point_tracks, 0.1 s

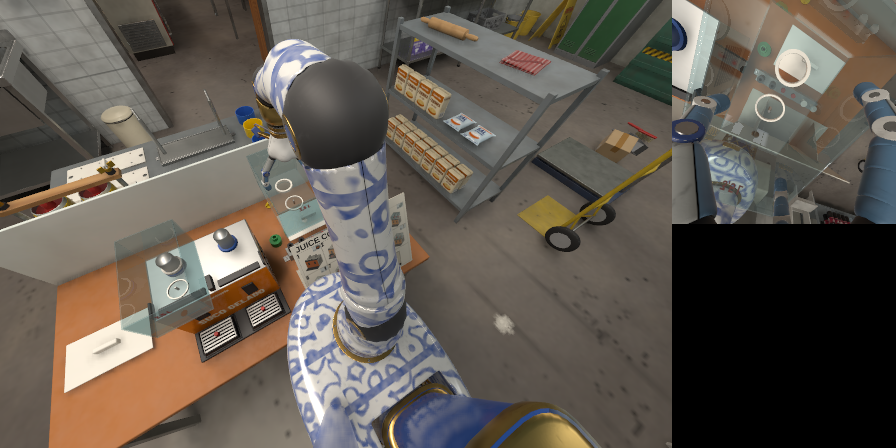R -124 -136 677, 1 54 84, 86 -43 27, 142, tips 0 -73 146, 80 40 142, -79 40 142. Base. Camera 878, 0 -55 -84
0: (283.6, 140.3, 0.576)
1: (264.8, 186.3, 0.656)
2: (316.7, 165.0, 0.699)
3: (0.000, -0.073, 0.146)
4: (0.080, 0.040, 0.142)
5: (-0.079, 0.040, 0.142)
base: (0.000, 0.000, 0.000)

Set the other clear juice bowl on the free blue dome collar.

0: (262.2, 147.6, 0.542)
1: (244.7, 195.3, 0.621)
2: (300.7, 172.5, 0.665)
3: (0.000, -0.100, 0.133)
4: (0.087, 0.059, 0.132)
5: (-0.087, 0.059, 0.132)
